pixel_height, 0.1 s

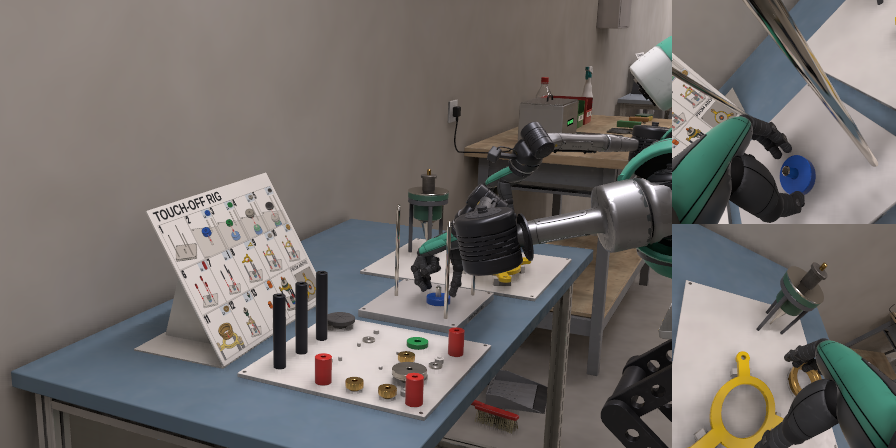R 374 451 1905, 1 100 0, -47 0 88, 96, tips 15 -12 123, 21 106 124, 4 106 125, -13 107 122, -28 104 102. L 218 545 1687, -2 100 -1, 79 1 -61, 48, tips 15 -14 124, 24 -77 126, 6 -78 125, -11 -43 56, -22 -42 51. Base. Camera 587, 0 24 97, 100 -1 0

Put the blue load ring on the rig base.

R496218137 L439263091500497500506t500503500i500495500m500496500r500501503l500502502 B500500500
